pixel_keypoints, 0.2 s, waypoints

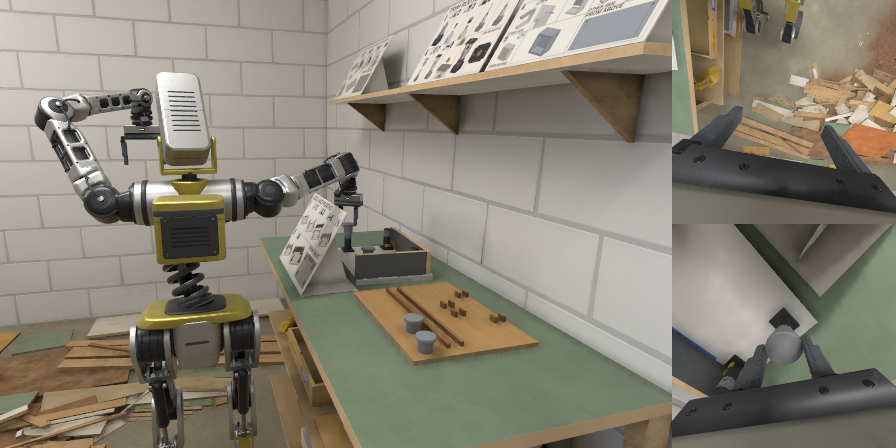R 51 -5 1797, -1 98 22, -95 -8 30, 49. L -654 -216 1494, -1 98 22, -96 5 -28, 110. Base. Camera 1371, 1 -98 -22

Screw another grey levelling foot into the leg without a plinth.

R512458501517502502504500500 B500500500
